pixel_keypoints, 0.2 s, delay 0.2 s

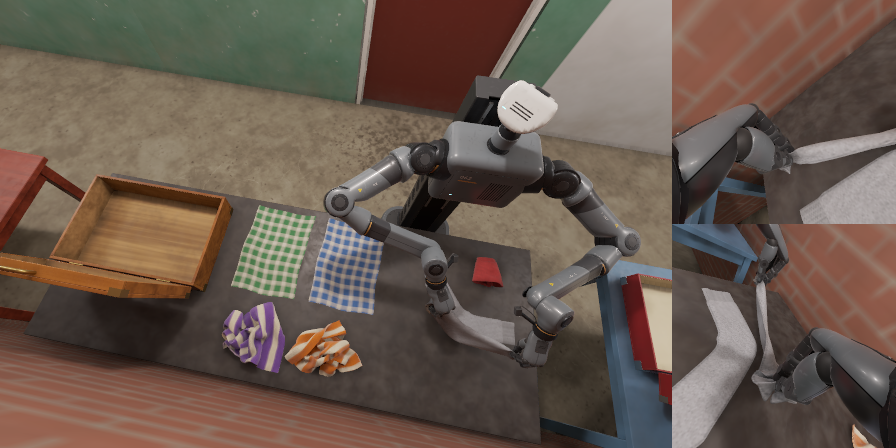R 359 285 1107, 0 44 90, 39 83 -40, 0, tips 15 37 123, 23 45 123, 6 50 125, -13 48 121. L 600 432 1051, -3 43 90, 19 -88 43, 0, tips 15 -40 124, 24 -52 125, 6 -52 125, -13 -47 121. Base. Camera 1999, 3 -39 -92

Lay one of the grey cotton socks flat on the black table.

R614597519602605517605613517t509539478i498478487m500485492r500500500 L700675520679674518679684518t509456474i498527485m500514492r500500500 B500500500
